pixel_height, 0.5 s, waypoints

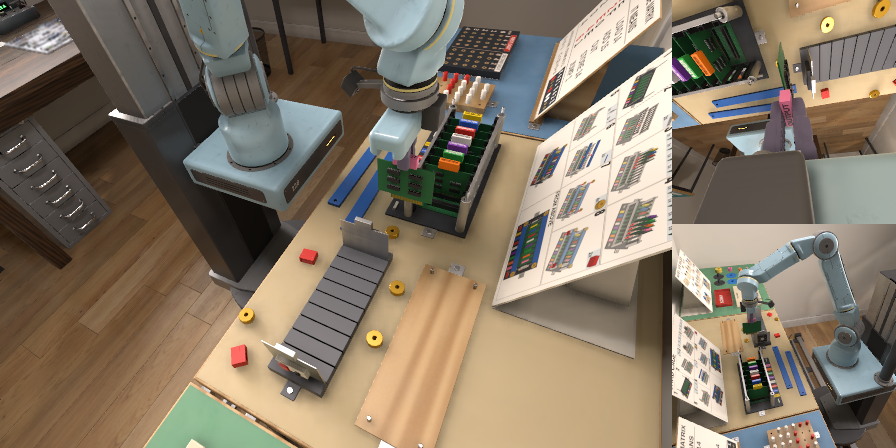R 61 353 419, 0 100 -1, -47 -1 -88, 9. Base. Camera 567, -9 76 65, 99 11 0

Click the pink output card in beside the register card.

R452120204501500500491
